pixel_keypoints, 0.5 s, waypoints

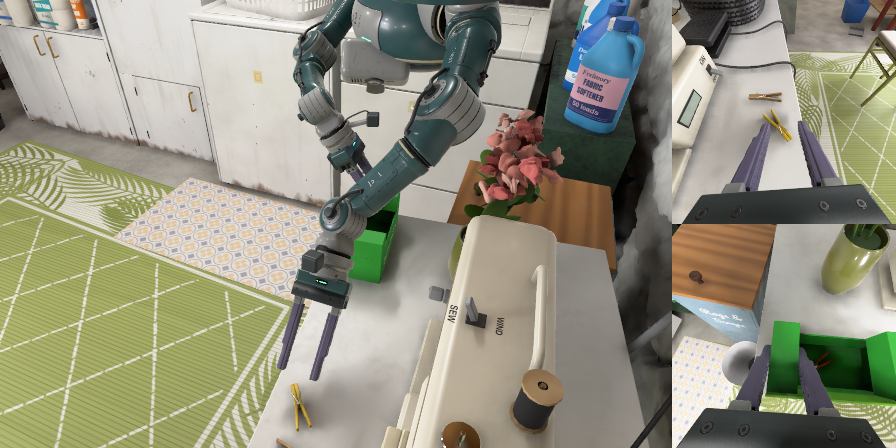R 91 -58 985, 56 74 39, -27 60 -75, 35. L -54 210 690, -28 95 -12, -94 -26 21, 40. Camera 651, 0 -78 -63

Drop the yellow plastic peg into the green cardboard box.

R511390500544448498539467503 L481628518440734519478753520
